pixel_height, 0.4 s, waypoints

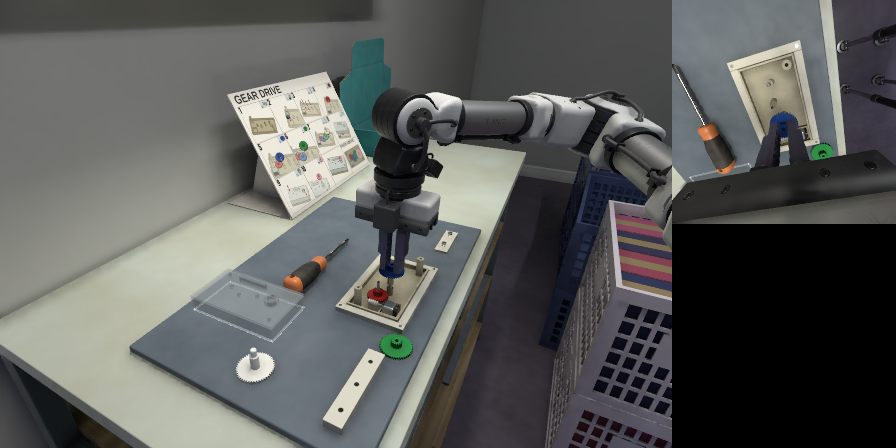R 85 342 519, -1 100 1, 85 1 -52, 12. Camera 418, 0 47 88, 100 0 0

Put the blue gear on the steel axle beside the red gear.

R390264072500500500488
